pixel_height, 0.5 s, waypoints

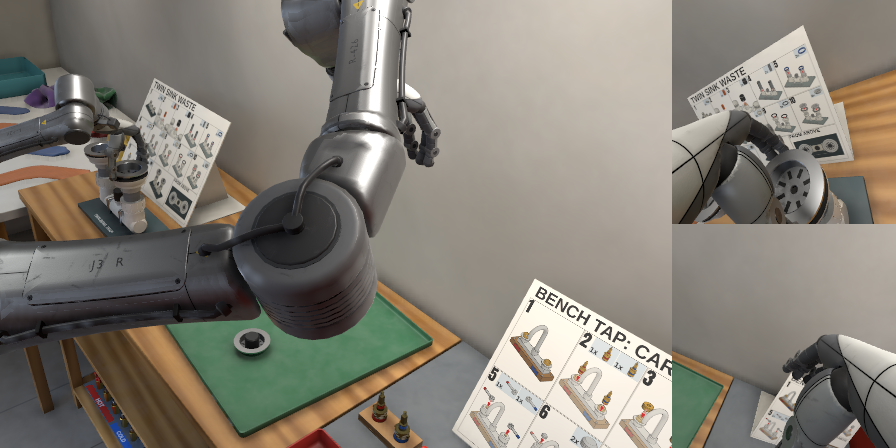R 80 354 770, 0 100 0, 89 0 47, 104, tips 9 -10 133, 25 112 135, 7 113 135, -11 113 131. L -462 649 1308, 1 100 1, -37 1 -93, 83, tips 11 -2 134, 26 -100 136, 7 -101 135, -11 -46 61. Base. Camera 843, 3 51 86, 100 -5 0

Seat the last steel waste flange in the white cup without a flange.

R380158489500500500500 L128168186500500500485t500491501i500503500m500504500r500501501 B500500500
